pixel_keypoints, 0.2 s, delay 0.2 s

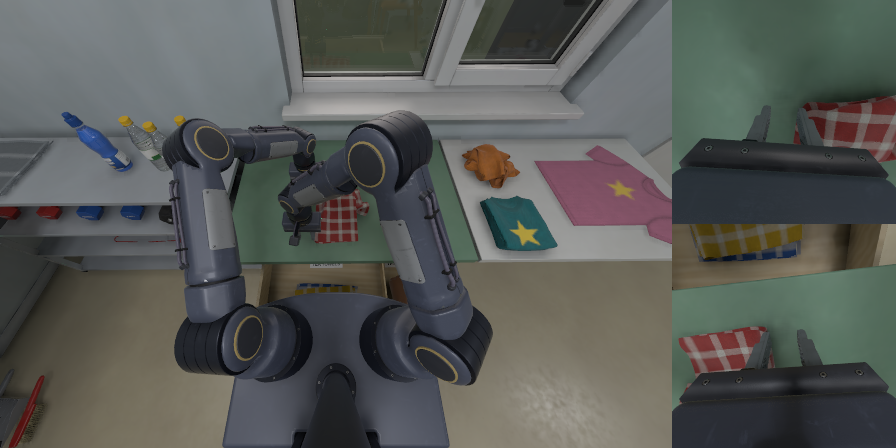R -101 41 758, 0 50 87, -100 -1 0, 36. L -103 -133 858, 0 50 87, 100 0 0, 36. Base. Head 0 60. Camera 1480, 0 -49 -87

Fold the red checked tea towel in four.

R463481461477511466459511466 L468403466 B500500500
